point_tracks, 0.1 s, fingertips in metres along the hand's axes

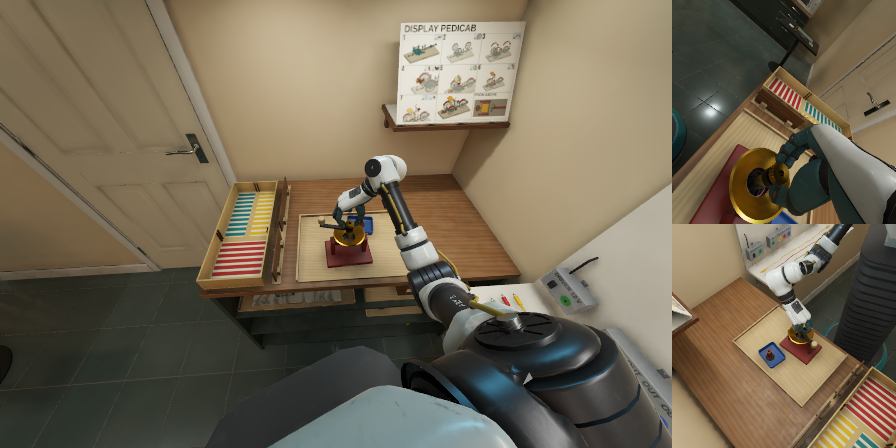R 44 -3 741, 0 67 75, -100 3 -2, 27, tips 14 25 124, 23 67 125, 6 67 125, -10 40 66, -22 39 59. Camera 1551, 0 -67 -74
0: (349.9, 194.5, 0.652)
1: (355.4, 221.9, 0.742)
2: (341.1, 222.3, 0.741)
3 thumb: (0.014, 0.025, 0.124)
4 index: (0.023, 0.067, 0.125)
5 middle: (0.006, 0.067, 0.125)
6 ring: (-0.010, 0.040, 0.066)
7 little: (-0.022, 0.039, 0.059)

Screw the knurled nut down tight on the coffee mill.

0: (350.4, 194.7, 0.650)
1: (352.4, 223.7, 0.736)
2: (344.9, 221.1, 0.744)
3 thumb: (0.016, 0.043, 0.119)
4 index: (0.022, 0.060, 0.123)
5 middle: (0.006, 0.060, 0.122)
6 ring: (-0.010, 0.040, 0.063)
7 little: (-0.021, 0.039, 0.056)
